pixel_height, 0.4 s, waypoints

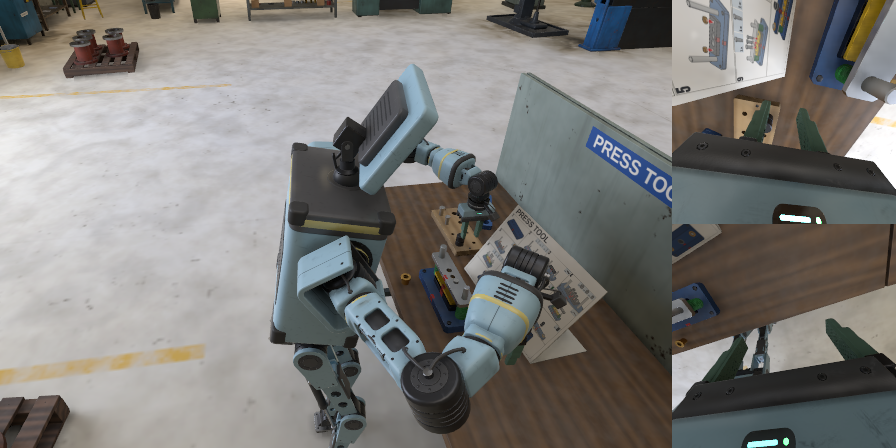R 363 772 614, 0 100 1, 6 1 -100, 110. L 468 931 1187, -1 100 1, -99 -1 -15, 38. Base. Camera 1087, 0 60 80, 100 0 0

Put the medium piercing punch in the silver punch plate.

R499336315500500500500 L459213142500500499500 B500500500
